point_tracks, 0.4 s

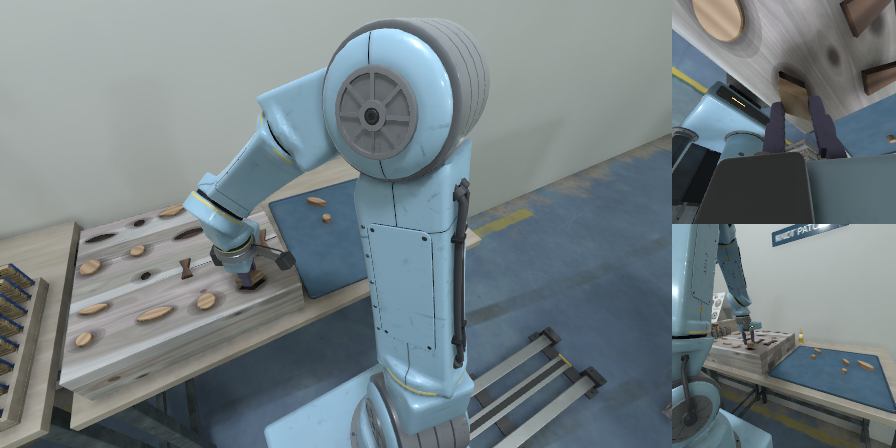R -175 107 584, -1 70 71, 2 -71 70, 25. Base. Camera 629, 0 -71 -71
0: (231.5, 236.4, 0.498)
1: (243.6, 287.2, 0.568)
2: (248.9, 268.0, 0.599)
base: (0.000, 0.000, 0.000)

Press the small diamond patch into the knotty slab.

0: (234.8, 243.6, 0.511)
1: (247.7, 286.7, 0.589)
2: (249.9, 278.2, 0.603)
